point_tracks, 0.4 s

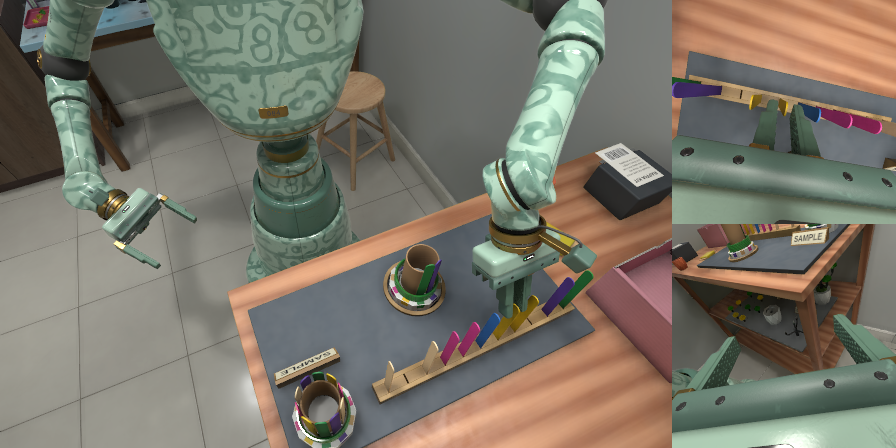R -341 33 792, 86 50 0, -45 77 -46, 110. L 272 125 582, 20 84 50, -92 33 -20, 16. Base. Camera 1495, -4 -59 -81
0: (122.4, 209.8, 0.792)
1: (191.3, 215.1, 0.822)
2: (151.2, 264.1, 0.763)
10: (515.0, 240.0, 0.522)
11: (502.0, 308.7, 0.578)
12: (521.5, 299.8, 0.585)
base: (0.000, 0.000, 0.000)

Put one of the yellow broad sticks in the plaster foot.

0: (122.4, 209.7, 0.792)
1: (191.3, 215.0, 0.822)
2: (151.2, 264.0, 0.763)
10: (515.5, 238.0, 0.518)
11: (507.0, 305.2, 0.576)
12: (518.0, 300.1, 0.580)
